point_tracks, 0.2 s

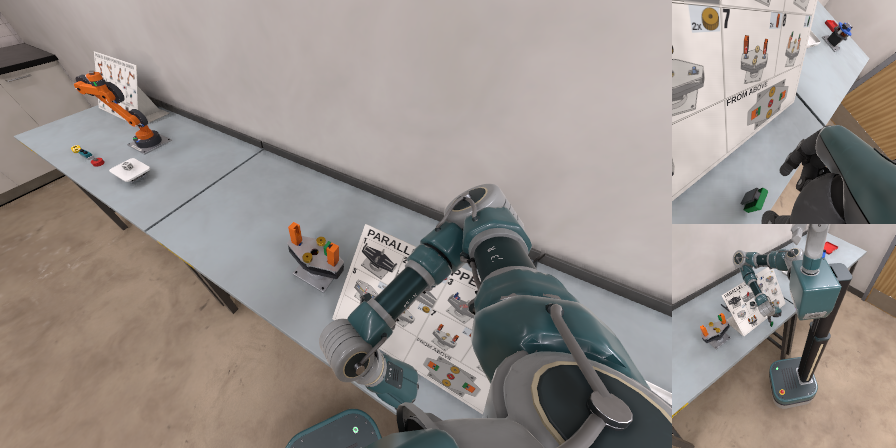R 119 341 547, -1 66 75, 96 22 -18, 25, tips 15 19 124, 15 75 126, 6 43 74, -10 40 66, -21 39 60. Base. Camera 1516, 0 -65 -76
0: (401.3, 368.4, 0.457)
1: (379.7, 377.6, 0.551)
2: (400.2, 384.3, 0.543)
3: (0.015, 0.019, 0.124)
4: (0.015, 0.075, 0.126)
5: (0.006, 0.043, 0.074)
6: (-0.010, 0.040, 0.066)
7: (-0.021, 0.039, 0.060)
base: (0.000, 0.000, 0.000)

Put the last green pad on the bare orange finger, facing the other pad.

0: (400.2, 369.2, 0.463)
1: (378.9, 378.2, 0.557)
2: (399.3, 384.8, 0.550)
3: (0.015, 0.020, 0.124)
4: (0.015, 0.074, 0.126)
